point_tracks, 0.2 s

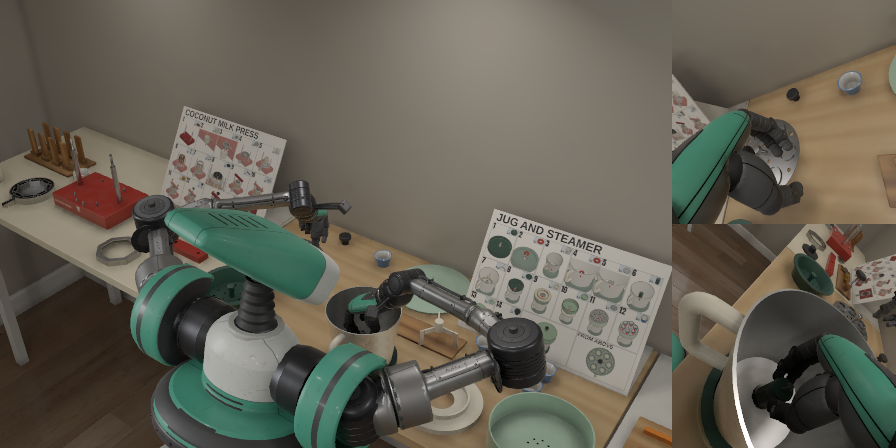R 61 258 1726, 2 85 53, -79 -31 53, 20, tips 16 29 124, 24 64 125, 6 64 125, -10 41 58, -21 40 53. L -45 51 1944, 1 85 53, -20 52 -83, 38, tips 15 -20 124, 24 -73 125, 6 -74 125, -10 -40 66, -21 -39 60. Base. Camera 1234, -2 -84 -54
0: (361.6, 294.8, 1.662)
1: (369.0, 340.5, 1.715)
2: (354.7, 333.5, 1.737)
3: (0.016, 0.029, 0.124)
4: (0.024, 0.064, 0.125)
5: (0.006, 0.064, 0.125)
6: (-0.010, 0.041, 0.058)
7: (-0.021, 0.040, 0.053)
10: (316.2, 202.4, 1.880)
11: (315.0, 249.1, 1.920)
12: (319.8, 236.7, 1.968)
13: (0.015, -0.020, 0.124)
14: (0.024, -0.073, 0.125)
15: (0.006, -0.074, 0.125)
16: (-0.010, -0.040, 0.066)
17: (-0.021, -0.039, 0.060)
base: (0.000, 0.000, 0.000)

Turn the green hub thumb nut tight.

0: (362.1, 294.5, 1.662)
1: (364.8, 339.7, 1.717)
2: (358.6, 333.6, 1.735)
3: (0.017, 0.049, 0.118)
4: (0.022, 0.054, 0.122)
5: (0.006, 0.055, 0.121)
6: (-0.010, 0.041, 0.057)
7: (-0.021, 0.040, 0.052)
10: (316.2, 202.3, 1.881)
11: (315.0, 249.1, 1.920)
12: (319.9, 236.7, 1.968)
